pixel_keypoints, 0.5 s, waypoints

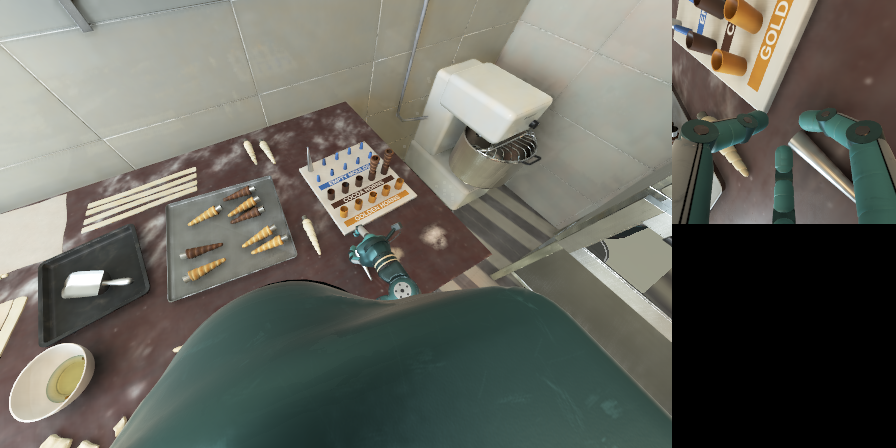R 75 58 713, -27 -15 95, 30 93 23, 35, tips 0 -26 152, 22 13 152, -23 13 152. Base. Camera 1472, 0 -50 -86

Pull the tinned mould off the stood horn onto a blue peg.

R545587512524543486527559500t500502500i498499500m502498500 B500500500
